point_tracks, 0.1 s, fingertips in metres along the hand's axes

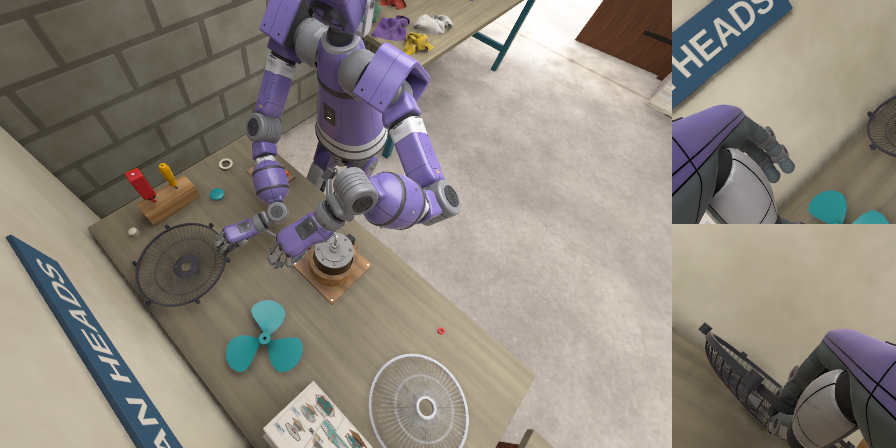R -373 91 1062, -65 59 48, -59 -1 -81, 0, tips 17 42 122, 21 54 126, 5 52 124, -12 48 121. L -100 70 714, -21 56 80, 84 -32 44, 46, tips 15 -16 124, 24 -77 126, 6 -77 126, -10 -40 66. Base. Camera 1040, 8 -50 -86
0: (241.5, 229.4, 1.005)
1: (225.7, 250.0, 1.070)
2: (220.4, 250.4, 1.054)
3 thumb: (0.017, 0.042, 0.122)
4 index: (0.021, 0.054, 0.126)
5 middle: (0.005, 0.052, 0.124)
6 ring: (-0.012, 0.048, 0.121)
10: (296.4, 224.4, 0.617)
11: (303.2, 248.8, 0.728)
12: (276.9, 259.5, 0.699)
13 thumb: (0.015, -0.016, 0.124)
14 index: (0.024, -0.077, 0.126)
15 middle: (0.006, -0.077, 0.126)
16 ring: (-0.010, -0.040, 0.066)
base: (0.000, 0.000, 0.000)

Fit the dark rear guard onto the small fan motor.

0: (243.7, 227.5, 1.001)
1: (224.7, 248.2, 1.059)
2: (219.6, 248.3, 1.042)
3 thumb: (0.021, 0.078, 0.100)
4 index: (0.019, 0.026, 0.111)
5 middle: (0.005, 0.042, 0.118)
6 ring: (-0.011, 0.043, 0.119)
10: (296.2, 224.7, 0.618)
11: (303.2, 248.9, 0.729)
12: (276.7, 259.7, 0.700)
16 ring: (-0.010, -0.040, 0.065)
